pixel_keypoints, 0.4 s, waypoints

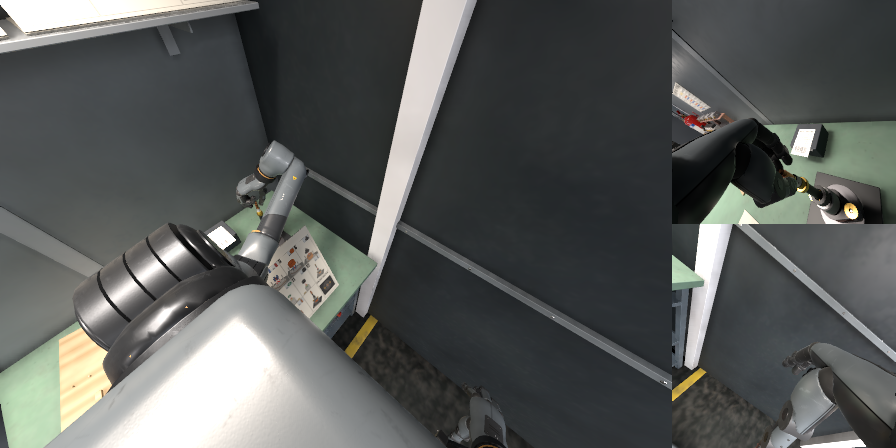R 305 459 543, -1 62 79, 64 -60 47, 96, tips 17 -13 122, 29 106 123, 6 107 125, -18 107 121. L -283 -77 788, -5 63 78, 99 -6 11, 17, tips 17 -30 124, 25 -63 125, 6 -63 124, -13 -41 67. Base. Head 40 52. Camera 1654, 0 -62 -78

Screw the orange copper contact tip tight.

R651785500614818500632746500t500500500i500500500m500500500r500500500 L410427499424467498416467499t500497500i500503500m500502500r500500500 B500500500
